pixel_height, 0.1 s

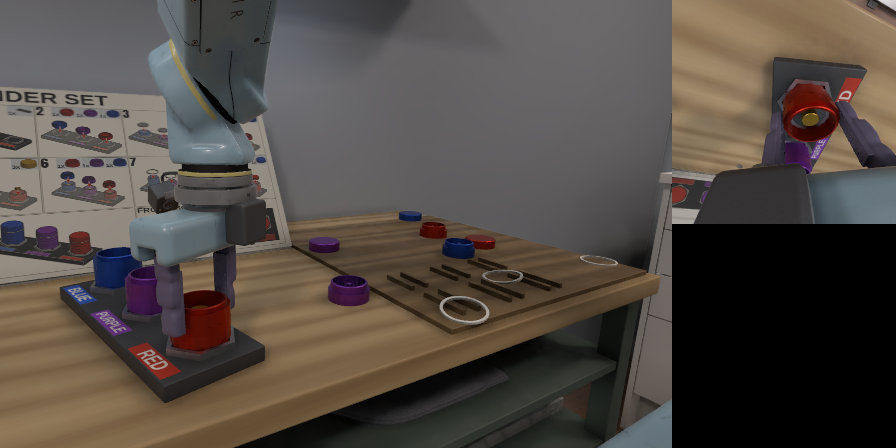R -104 157 383, 0 100 0, -45 0 -89, 51. Base. Camera 206, 1 21 98, 100 -2 0

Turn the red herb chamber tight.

R223296049501512500491 B500500500
